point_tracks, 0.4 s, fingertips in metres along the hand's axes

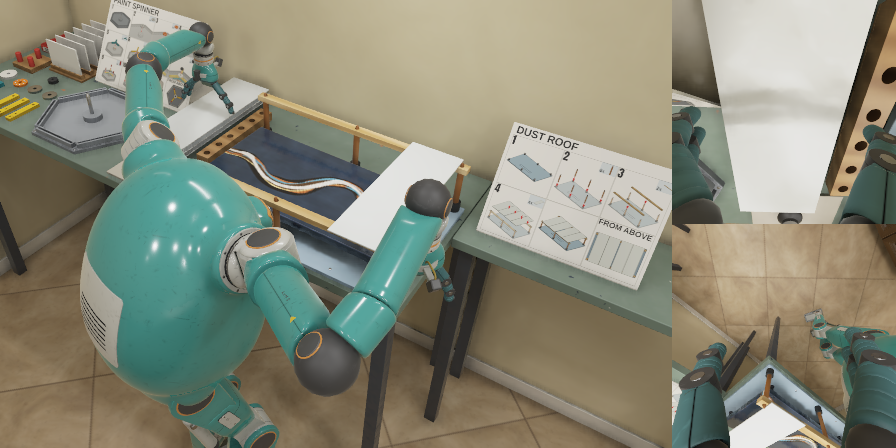R 137 142 1167, -3 76 65, -96 16 -24, 126, tips 0 -75 146, 12 74 147, -12 74 147. L -406 -382 2059, -3 76 65, 85 36 -38, 126, tips 0 92 134, 12 -91 135, -12 -91 135. Base. Camera 2000, 3 -76 -65
0: (418.7, 253.2, 1.088)
1: (447.7, 293.8, 1.184)
2: (372.7, 309.4, 1.149)
3 thumb: (0.000, -0.075, 0.146)
4 index: (0.012, 0.074, 0.147)
5 middle: (-0.012, 0.074, 0.147)
10: (203.8, 68.9, 1.981)
11: (225.6, 110.0, 2.032)
12: (190.0, 96.6, 2.087)
13 thumb: (0.000, 0.092, 0.134)
14 index: (0.012, -0.091, 0.135)
15 middle: (-0.012, -0.091, 0.135)
base: (0.000, 0.000, 0.000)

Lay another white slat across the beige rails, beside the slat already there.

0: (418.9, 253.2, 1.088)
1: (447.9, 293.7, 1.184)
2: (372.9, 309.4, 1.149)
4 index: (0.012, 0.074, 0.146)
5 middle: (-0.012, 0.073, 0.146)
10: (204.6, 77.4, 2.002)
11: (226.1, 117.9, 2.052)
12: (191.0, 104.5, 2.108)
13 thumb: (0.000, 0.092, 0.135)
